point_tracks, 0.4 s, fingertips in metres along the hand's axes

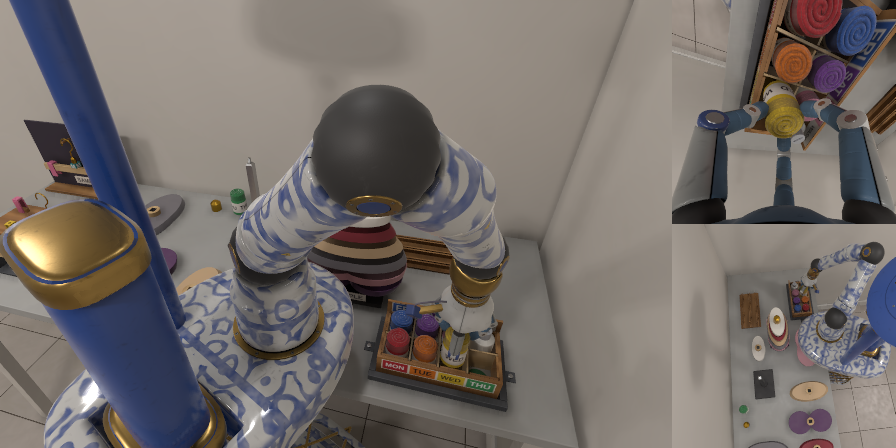R 229 211 740, 10 68 73, 41 -70 59, 40, tips 0 -28 146, 25 14 146, -23 13 146. Base. Camera 740, -2 -80 -60
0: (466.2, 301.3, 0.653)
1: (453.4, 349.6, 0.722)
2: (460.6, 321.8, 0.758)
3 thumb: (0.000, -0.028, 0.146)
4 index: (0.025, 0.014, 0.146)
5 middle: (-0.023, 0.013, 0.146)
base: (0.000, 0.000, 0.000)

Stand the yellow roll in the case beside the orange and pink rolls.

0: (460.7, 317.9, 0.678)
1: (449.9, 359.6, 0.752)
2: (455.2, 338.9, 0.778)
3 thumb: (0.000, -0.013, 0.141)
4 index: (0.007, 0.003, 0.137)
5 middle: (-0.005, 0.003, 0.138)
